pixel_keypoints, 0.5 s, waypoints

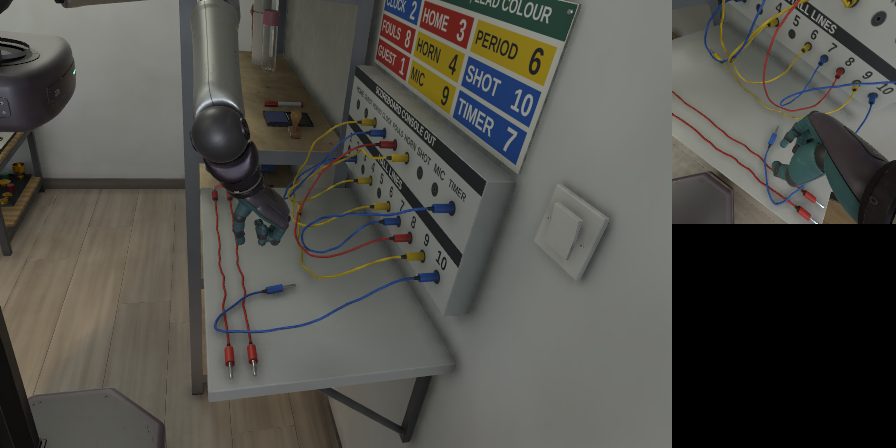R -147 26 840, -39 74 56, 86 6 51, 13, tips 15 27 124, 15 67 125, 7 43 74, -10 40 66, -22 39 59. Base. Camera 607, 13 -85 -51

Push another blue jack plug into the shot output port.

R436443534413533514430526526t500499500i500500500m500500500r500499500l500500499 B500500500
